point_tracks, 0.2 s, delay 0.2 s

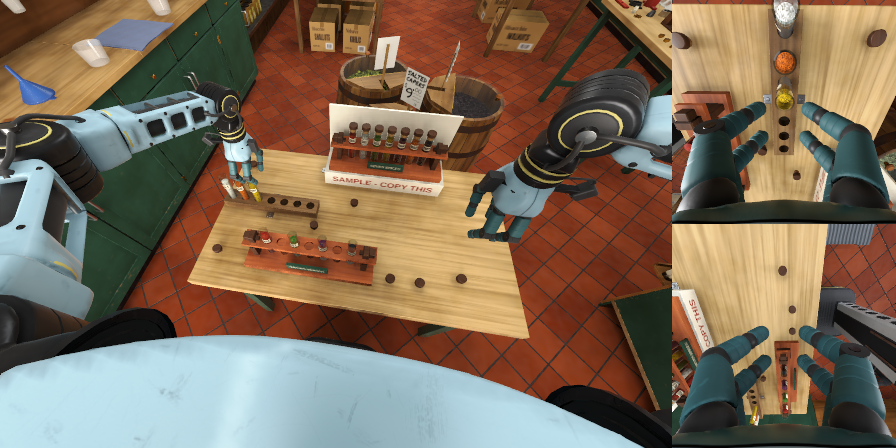R 270 -2 438, 0 51 86, -17 85 -50, 30, tips 19 -23 131, 19 23 131, -19 23 131, -19 -23 131. L -248 -149 700, 1 51 86, 16 -85 50, 36, tips 19 26 131, 19 -26 131, -19 -26 131, -19 26 131. Base. Head 9 59. Camera 689, 0 -51 -86
0: (527.2, 178.6, 0.335)
1: (480.2, 210.8, 0.451)
2: (483.8, 233.9, 0.426)
3: (0.019, -0.023, 0.131)
4: (0.019, 0.023, 0.131)
5: (-0.019, 0.023, 0.131)
6: (-0.019, -0.023, 0.131)
10: (235.5, 139.1, 0.597)
11: (253.7, 165.5, 0.714)
12: (247.3, 179.6, 0.686)
13: (0.019, 0.026, 0.131)
14: (0.019, -0.026, 0.131)
15: (-0.019, -0.026, 0.131)
16: (-0.019, 0.026, 0.131)
base: (0.000, 0.000, 0.000)
head: (0.158, 1.037)

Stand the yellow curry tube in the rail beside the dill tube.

0: (527.2, 178.6, 0.335)
1: (480.2, 211.0, 0.450)
2: (483.8, 233.8, 0.426)
4: (0.019, 0.024, 0.131)
5: (-0.019, 0.022, 0.130)
6: (-0.019, -0.022, 0.130)
10: (236.0, 140.1, 0.599)
11: (254.0, 166.0, 0.717)
12: (247.6, 180.3, 0.688)
head: (0.160, 1.037)
